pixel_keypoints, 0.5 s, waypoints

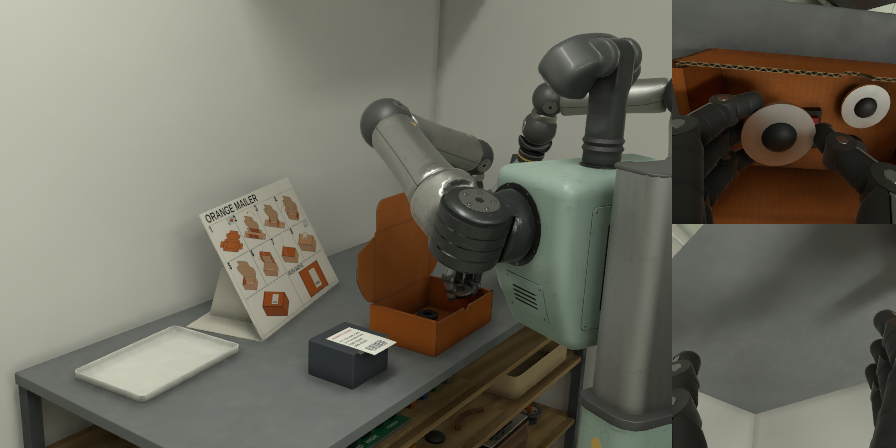R 425 -26 2004, -14 82 56, -93 9 -36, 126, tips 0 -76 145, 23 73 147, 0 74 147, -23 74 147. L 273 147 1854, -3 96 26, -60 20 -78, 43, tips 0 30 145, 23 -24 147, 0 -31 147, -23 -25 146. Base. Camera 721, 2 -96 -27

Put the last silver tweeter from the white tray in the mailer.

R687419500t500500500i500500500m500500500r500500500 L622540505614620509624611502t500495499i500501499m500508499r500500500 B500500500
